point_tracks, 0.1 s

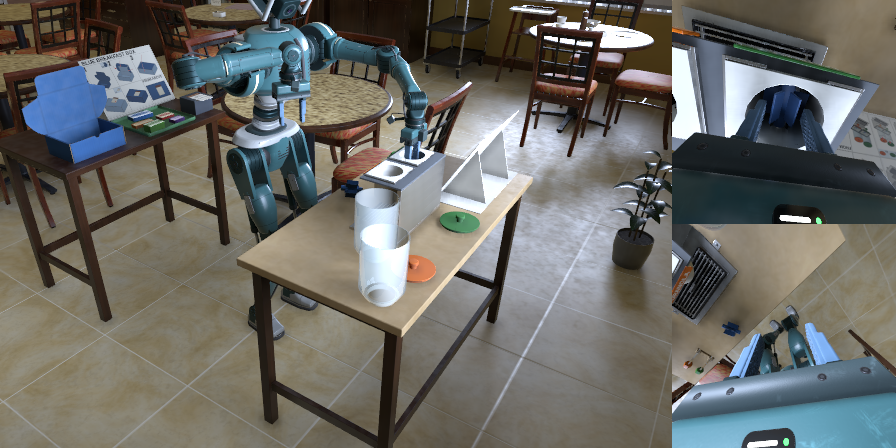R -140 -331 1773, -1 86 51, -90 22 -38, 58. L 266 -229 1965, -1 86 51, 56 -42 72, 49. Base. Camera 1009, 1 -86 -51
0: (289.8, 81.3, 1.711)
1: (302.3, 116.9, 1.788)
2: (279.4, 120.5, 1.758)
10: (413.3, 125.3, 1.904)
11: (415.1, 154.5, 1.989)
12: (406.0, 161.1, 1.940)
base: (0.000, 0.000, 0.000)

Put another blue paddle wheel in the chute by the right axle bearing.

0: (299.0, 88.9, 1.751)
1: (310.6, 123.3, 1.829)
2: (288.9, 127.3, 1.796)
10: (414.3, 115.7, 1.887)
11: (416.1, 145.5, 1.973)
12: (406.9, 151.9, 1.923)
